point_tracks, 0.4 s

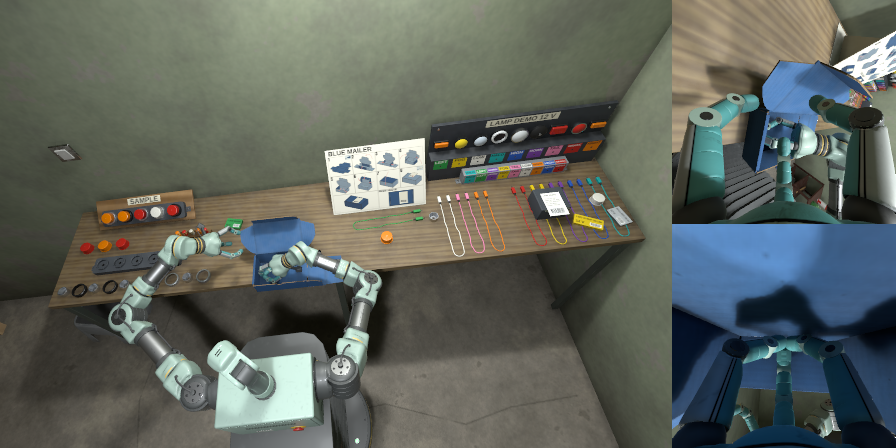R -296 211 1548, -68 42 60, -29 60 -74, 1, tips 0 -5 143, 5 7 144, -11 6 147. L -400 74 1469, 62 -3 78, 27 -93 -25, 66, tips 0 41 147, 36 -20 147, -35 -21 147. Base. Camera 2238, -10 -54 -83
0: (281.3, 263.3, 1.476)
1: (265.4, 271.6, 1.556)
2: (263.2, 275.2, 1.540)
3: (0.000, -0.005, 0.143)
4: (0.005, 0.007, 0.144)
5: (-0.011, 0.006, 0.147)
10: (207.3, 243.9, 1.375)
11: (236.4, 231.7, 1.458)
12: (232.1, 251.5, 1.479)
13: (0.000, 0.041, 0.147)
14: (0.036, -0.020, 0.147)
15: (-0.035, -0.021, 0.147)
base: (0.000, 0.000, 0.000)

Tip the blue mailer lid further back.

0: (281.7, 264.9, 1.485)
1: (266.6, 273.1, 1.568)
2: (263.7, 277.6, 1.547)
3: (0.000, -0.012, 0.147)
4: (0.009, 0.005, 0.146)
5: (-0.010, 0.006, 0.147)
10: (222.2, 239.6, 1.425)
11: (249.0, 228.7, 1.513)
12: (243.8, 247.7, 1.532)
15: (-0.036, -0.021, 0.147)
